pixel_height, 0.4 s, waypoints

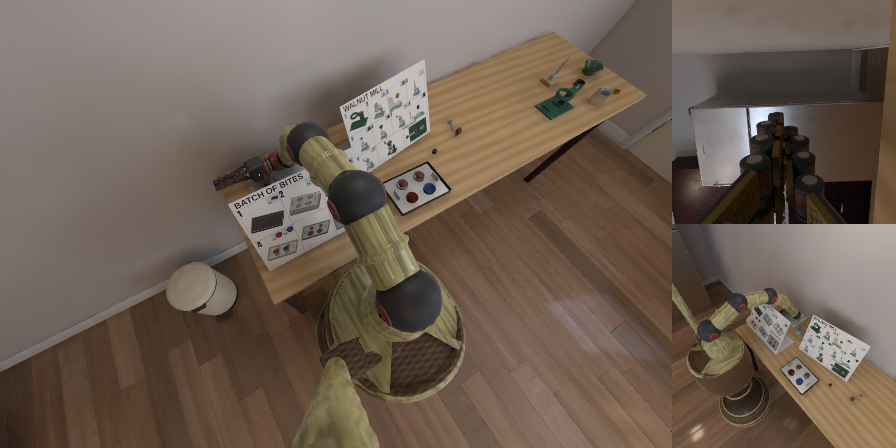R -437 844 535, -88 1 -47, 0 100 1, 0. Base. Camera 927, 0 91 41, 100 0 0

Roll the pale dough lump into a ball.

R219181084500499500501 B500501500
